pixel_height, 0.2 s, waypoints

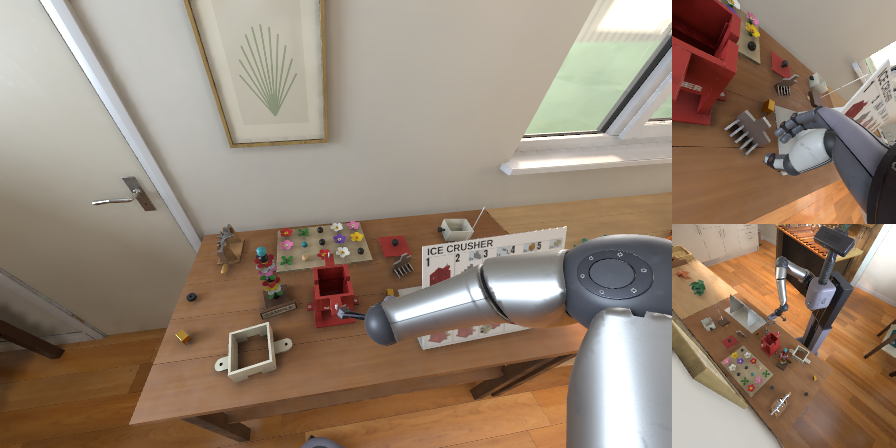R 126 579 274, 0 100 0, 53 0 85, 25, tips 13 20 105, 20 58 105, 5 58 105, -8 34 56. Base. Head 22 42. Camera 695, 0 67 74, 100 0 0

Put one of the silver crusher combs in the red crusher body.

R384303116500509500501t500500500i500500500m500500500r500500500
